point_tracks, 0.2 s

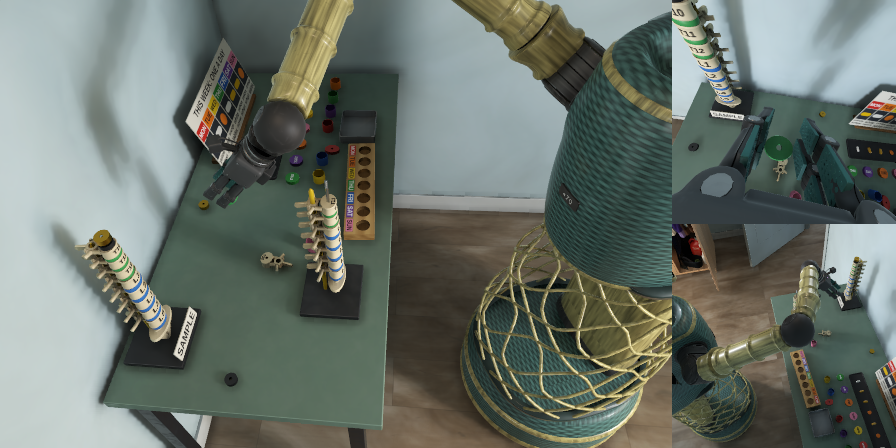R -225 -72 1018, -57 38 73, 25 -76 60, 37. Base. Camera 1063, -7 -64 -77
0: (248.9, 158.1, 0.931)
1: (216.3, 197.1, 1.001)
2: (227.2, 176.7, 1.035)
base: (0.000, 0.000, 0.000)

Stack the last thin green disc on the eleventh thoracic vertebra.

0: (268.6, 143.8, 0.902)
1: (234.8, 184.6, 0.973)
2: (242.9, 167.4, 1.002)
